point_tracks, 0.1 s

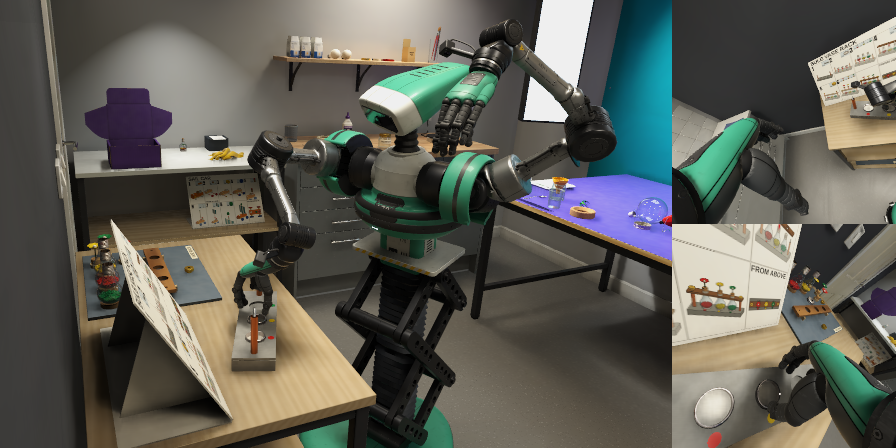R -191 190 1247, -5 94 33, -85 -22 48, 50, tips 15 14 124, 24 79 125, 6 80 125, -10 40 66, -21 39 59. L 222 -150 1009, -6 94 32, 63 -22 74, 96, tips 15 12 123, 21 -106 124, 4 -106 125, -13 -107 122, -28 -104 102. Base. Camera 656, 5 -95 -32
0: (253.1, 257.0, 1.207)
1: (264.8, 309.2, 1.230)
2: (241.2, 300.4, 1.263)
3: (0.015, 0.014, 0.124)
4: (0.024, 0.079, 0.125)
5: (0.006, 0.080, 0.125)
6: (-0.010, 0.040, 0.066)
7: (-0.021, 0.039, 0.059)
10: (461.8, 77.0, 0.970)
11: (467.3, 139.9, 1.052)
12: (438.1, 146.4, 0.966)
13: (0.015, 0.012, 0.123)
14: (0.021, -0.106, 0.124)
15: (0.004, -0.106, 0.125)
16: (-0.013, -0.107, 0.122)
17: (-0.028, -0.104, 0.102)
base: (0.000, 0.000, 0.000)

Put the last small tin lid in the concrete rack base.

0: (237.1, 250.4, 1.231)
1: (249.7, 301.7, 1.254)
2: (225.3, 293.3, 1.288)
3: (0.015, 0.013, 0.124)
4: (0.023, 0.081, 0.125)
5: (0.006, 0.081, 0.125)
10: (461.6, 76.9, 0.971)
11: (467.1, 139.8, 1.052)
12: (438.0, 146.3, 0.966)
